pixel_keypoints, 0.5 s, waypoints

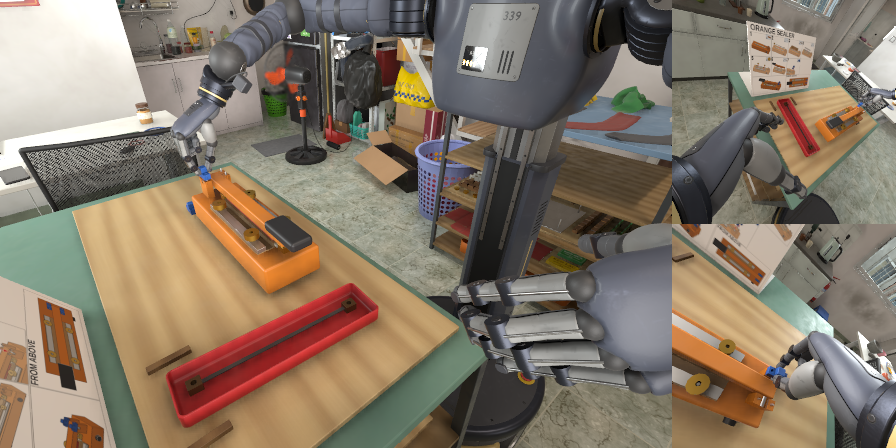R -286 -121 768, 3 84 54, -80 35 -49, 0, tips 16 36 124, 20 58 126, 6 45 64, -10 42 57, -22 42 52. L 153 37 278, -17 5 98, 92 -36 18, 96, tips 15 12 123, 21 -106 124, 4 -106 125, -13 -107 122, -28 -104 102. Base. Camera 441, -3 -84 -54

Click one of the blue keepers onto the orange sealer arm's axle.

R355342513372424510366426514t504535482i504466481m500500499r500500499l501500499 L873604499 B500500500
